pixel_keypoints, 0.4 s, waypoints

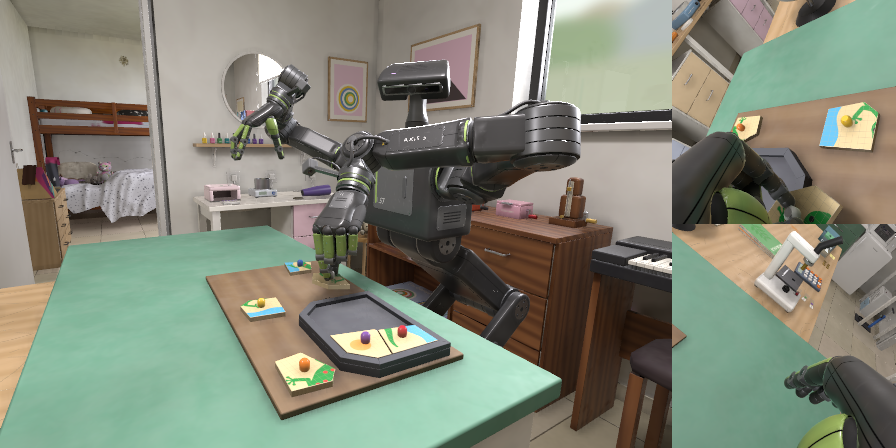R -199 -180 994, -1 98 21, -85 10 -51, 96, tips 15 -12 123, 21 106 124, 4 106 125, -13 107 122, -28 104 102. L -9 79 655, -1 98 21, 41 -18 89, 1, tips 15 -35 125, 16 -59 126, 6 -44 66, -10 -41 59, -22 -41 54. Camera 1083, 1 -98 -20

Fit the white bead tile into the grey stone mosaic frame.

R422325500 L493469436496578431488580447t500493498i501507498m500500499r500500500l500500500
